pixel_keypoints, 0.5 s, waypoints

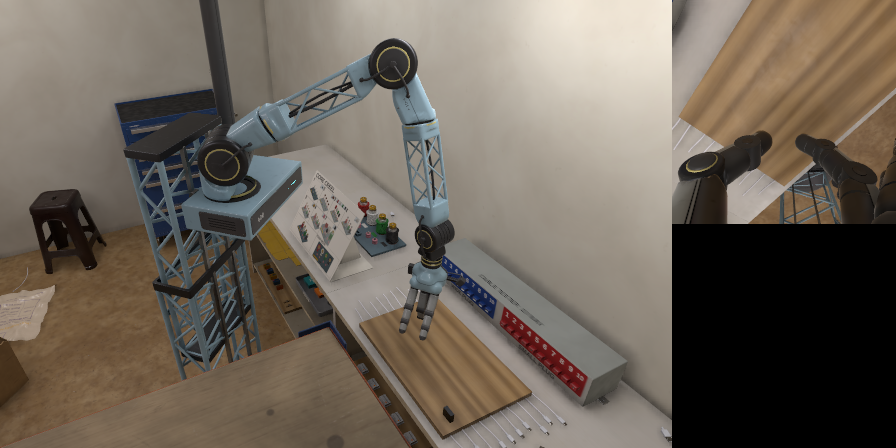R 275 260 1451, 1 84 54, -45 49 -75, 27, tips 0 -26 176, 30 124 157, 0 24 178, -30 124 157. Base. Camera 1156, -2 -85 -53

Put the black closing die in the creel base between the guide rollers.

R608646384608690383599699395t500501500i500500500m500498499r500501500 B500500500
